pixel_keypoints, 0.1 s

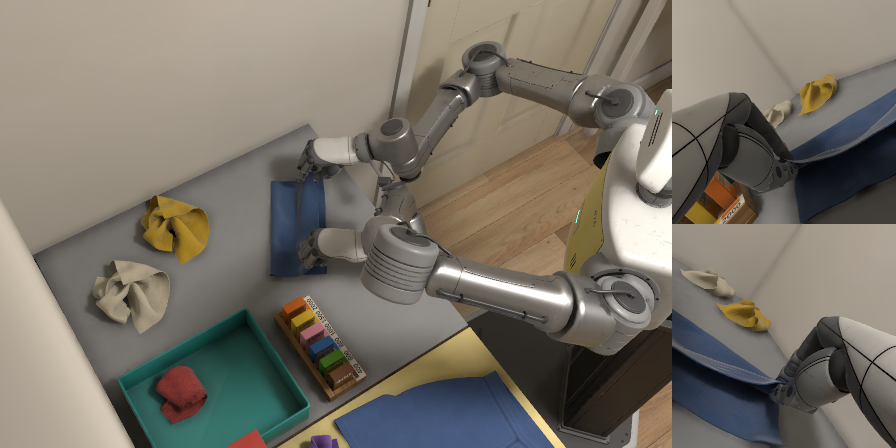R -72 -100 1776, -54 45 71, -84 -26 -48, 0, tips 17 41 135, 18 57 136, 7 48 68, -11 46 60. L -61 74 1669, -54 46 71, 84 25 48, 0, tips 17 -42 133, 18 -57 134, 7 -48 68, -11 -47 60. Base. Camera 1504, 6 -52 -85

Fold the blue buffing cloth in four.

R497391506471435505464431505t502521492i504479491m500500500r500499501 L506513507479554506468550504t501486495i502514494m500501501r500500500 B500500500
